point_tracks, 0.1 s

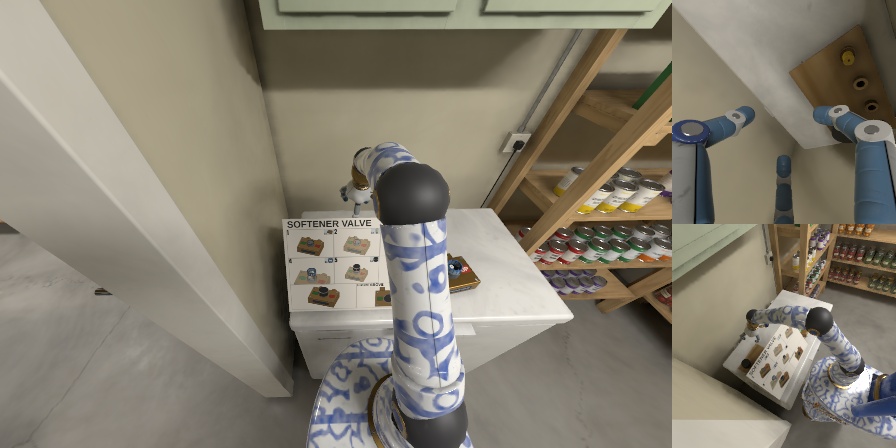R 73 -70 830, -4 38 92, -91 37 -19, 70, tips 0 -43 146, 37 21 146, -37 21 146. Base. Camera 703, 0 -70 -71
0: (359.2, 186.8, 0.719)
1: (365.4, 199.8, 0.838)
2: (343.7, 208.3, 0.821)
3: (0.000, -0.043, 0.146)
4: (0.037, 0.021, 0.146)
5: (-0.037, 0.021, 0.146)
base: (0.000, 0.000, 0.000)

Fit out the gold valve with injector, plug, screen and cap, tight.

0: (343.3, 187.2, 0.733)
1: (351.7, 204.4, 0.846)
2: (330.2, 212.6, 0.823)
